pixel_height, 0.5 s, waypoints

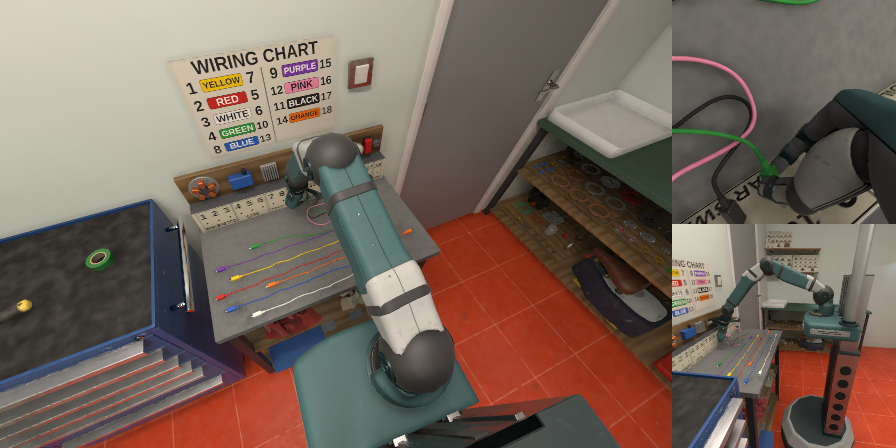R -123 776 705, 31 66 69, -70 64 -30, 1, tips 16 36 124, 16 58 125, 7 45 63. Base. Camera 828, 0 80 60, 100 0 0

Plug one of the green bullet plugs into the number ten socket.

R303198050525479499499t500512497i502488496m500500500
